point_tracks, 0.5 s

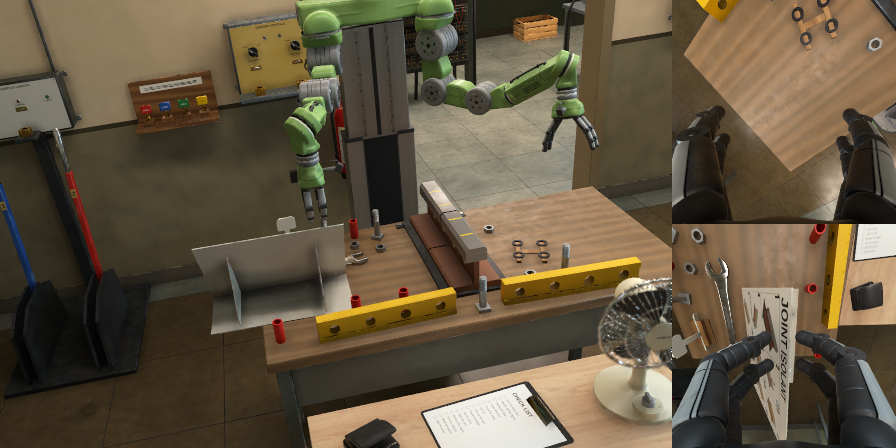R -55 -30 1706, 12 87 48, 17 46 -87, 26, tips 18 -21 146, 18 21 147, -18 21 147, -18 -21 146. L 743 -248 1983, 16 96 25, -79 -3 62, 126, tips 18 74 147, 18 -74 147, -18 -74 147, -18 74 147. Base. Camera 1099, -12 -87 -48
0: (308.8, 172.1, 1.648)
1: (313.7, 208.5, 1.726)
2: (316.0, 215.8, 1.686)
3: (0.018, -0.021, 0.146)
4: (0.018, 0.021, 0.147)
5: (-0.018, 0.021, 0.147)
6: (-0.018, -0.021, 0.146)
10: (566.6, 107.1, 1.954)
11: (546.2, 146.0, 2.028)
12: (593.0, 143.8, 1.938)
13: (0.018, 0.074, 0.147)
14: (0.018, -0.074, 0.147)
15: (-0.018, -0.074, 0.147)
16: (-0.018, 0.074, 0.147)
base: (0.000, 0.000, 0.000)

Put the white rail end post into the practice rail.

0: (296.8, 169.7, 1.747)
1: (301.7, 204.1, 1.824)
2: (303.9, 211.2, 1.783)
3: (0.019, -0.022, 0.146)
4: (0.018, 0.022, 0.147)
6: (-0.018, -0.022, 0.146)
10: (566.5, 107.0, 1.954)
11: (546.1, 145.9, 2.028)
12: (592.9, 143.7, 1.938)
